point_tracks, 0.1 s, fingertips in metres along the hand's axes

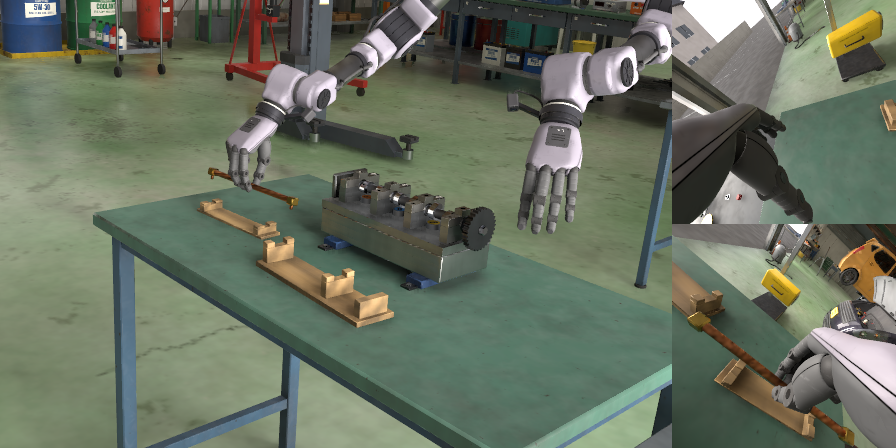R -177 -83 1768, -6 94 33, -70 20 -68, 7, tips 15 34 124, 21 56 125, 5 56 125, -12 41 57, -27 39 53. L 306 -18 1320, -6 94 33, 32 -30 90, 96, tips 15 12 123, 26 -105 124, 5 -106 125, -16 -106 122, -40 -102 103. Base. Camera 609, 6 -94 -33
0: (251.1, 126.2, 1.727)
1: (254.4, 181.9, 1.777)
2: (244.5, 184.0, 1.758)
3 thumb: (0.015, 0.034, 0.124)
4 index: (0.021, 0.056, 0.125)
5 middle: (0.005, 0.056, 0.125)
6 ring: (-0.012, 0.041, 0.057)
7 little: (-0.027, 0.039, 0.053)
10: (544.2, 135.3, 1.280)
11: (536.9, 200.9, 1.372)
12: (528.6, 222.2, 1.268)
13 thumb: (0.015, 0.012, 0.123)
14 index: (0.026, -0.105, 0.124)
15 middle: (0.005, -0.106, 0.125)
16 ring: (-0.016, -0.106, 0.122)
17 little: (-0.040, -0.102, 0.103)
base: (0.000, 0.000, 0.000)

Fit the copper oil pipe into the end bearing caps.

0: (273.7, 113.7, 1.697)
1: (275.8, 170.9, 1.745)
2: (268.3, 172.5, 1.732)
3 thumb: (0.017, 0.050, 0.119)
4 index: (0.021, 0.048, 0.122)
5 middle: (0.005, 0.048, 0.122)
6 ring: (-0.011, 0.041, 0.057)
7 little: (-0.027, 0.040, 0.051)
10: (544.4, 135.3, 1.280)
11: (537.1, 201.0, 1.372)
12: (529.0, 222.2, 1.267)
